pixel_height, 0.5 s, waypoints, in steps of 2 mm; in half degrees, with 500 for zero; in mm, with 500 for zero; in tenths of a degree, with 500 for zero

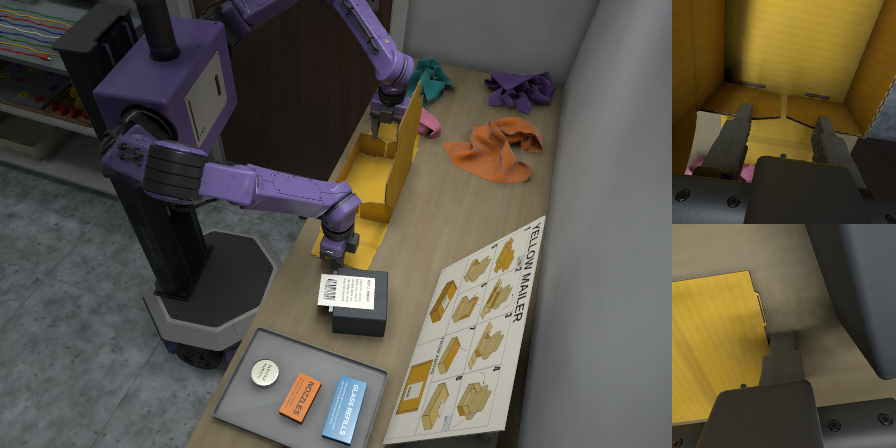R 13 954 682, 0 100 -1, -34 -1 -94, 0. L 148 885 1057, 1 100 0, -94 1 34, 57. Base. Camera 1766, 1 76 64, 100 -1 0

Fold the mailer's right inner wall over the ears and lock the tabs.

R338259408500500500500 L387138435500500501501 B500500500
